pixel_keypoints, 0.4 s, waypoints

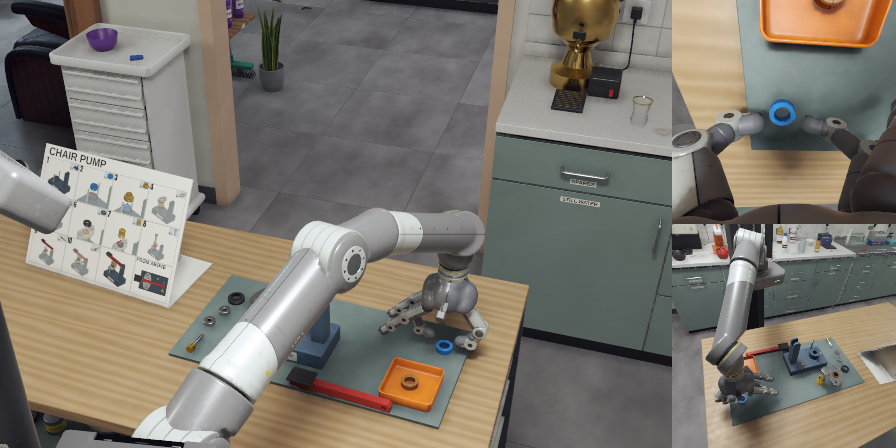R 230 247 1882, -3 83 56, -93 -22 28, 44, tips 0 -35 158, 30 125 157, 0 32 160, -30 125 156. Camera 1285, -1 -83 -55

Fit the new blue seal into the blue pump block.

R612613505617682506595674504t500507500i500500500m500492500r500500501
